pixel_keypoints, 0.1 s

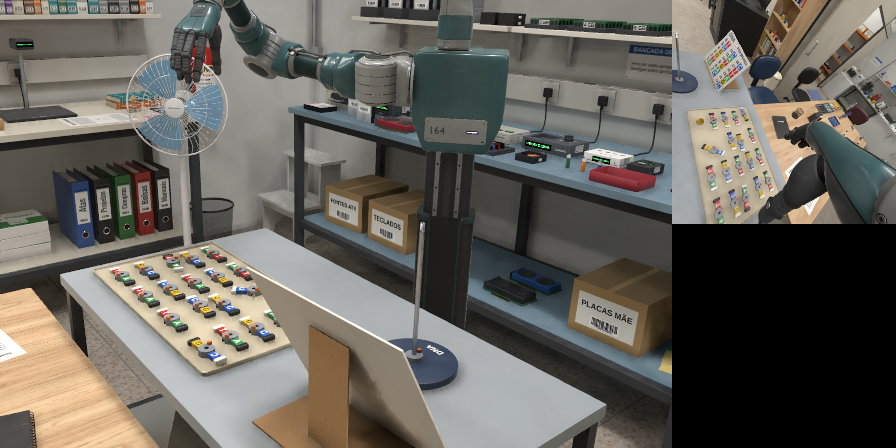R -265 -308 1372, -2 94 33, -24 32 -92, 96, tips 15 -12 123, 21 106 124, 4 106 125, -13 107 122, -28 104 102. Base. Camera 1457, 2 -94 -33

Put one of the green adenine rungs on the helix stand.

R367182500i499500500m500493500r500499500 B500500500
